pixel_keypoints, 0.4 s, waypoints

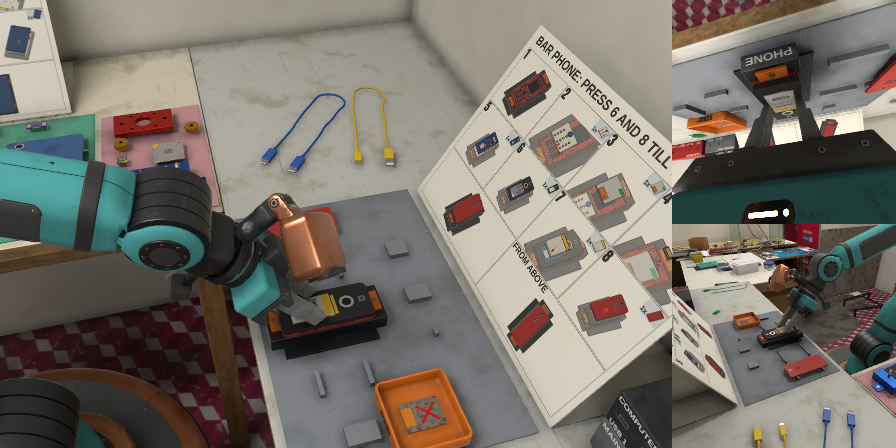R -32 95 769, 60 45 66, -27 -67 69, 33. Camera 649, 1 -72 -69

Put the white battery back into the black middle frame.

R406554499480646493467583507
